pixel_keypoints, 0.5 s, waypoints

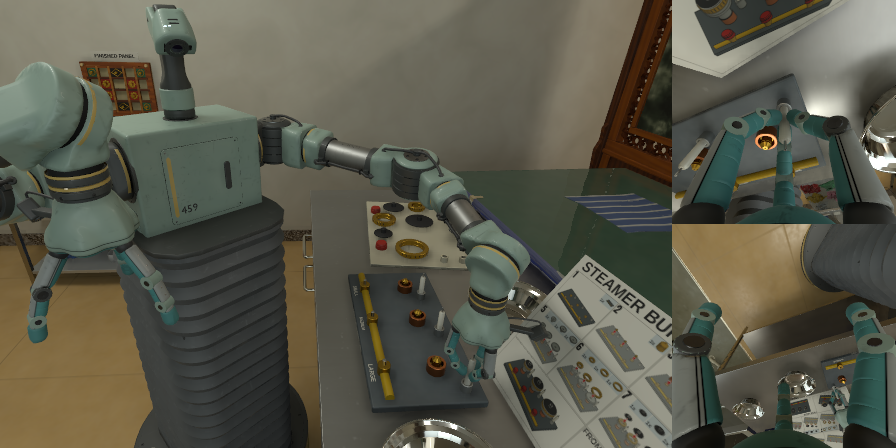R -282 98 509, -2 89 46, 72 -30 62, 142, tips 0 -82 147, 71 41 147, -71 41 147. L 249 269 739, -2 89 45, 20 45 -87, 7, tips 0 12 146, 9 -5 146, -10 -5 146. Base. Camera 641, 2 -89 -45

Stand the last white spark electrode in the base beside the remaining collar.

R255487500 L644650510634731513629718505t500496498i495503497m504503498 B500500500
